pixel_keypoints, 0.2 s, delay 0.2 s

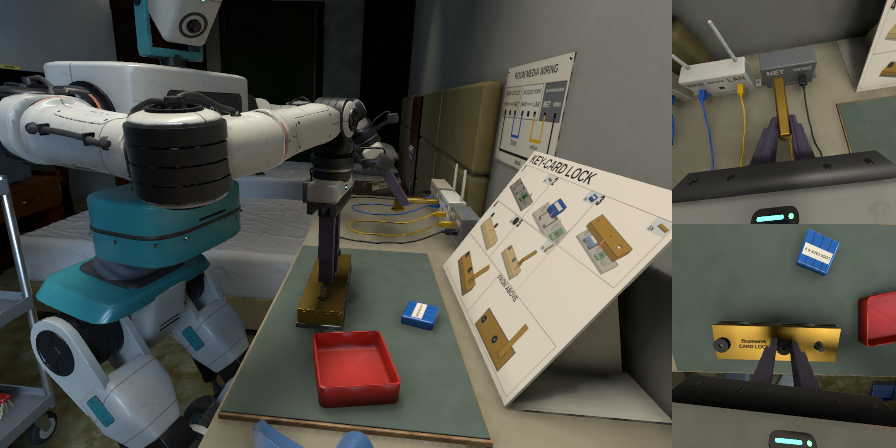R -13 82 683, -4 95 30, -21 28 -94, 25. L 176 -65 1033, 54 82 20, -9 29 -95, 21. Base. Camera 344, 4 -95 -30

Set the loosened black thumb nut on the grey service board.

R493470499485563488496574510 L542404500566464504565459495 B500500500
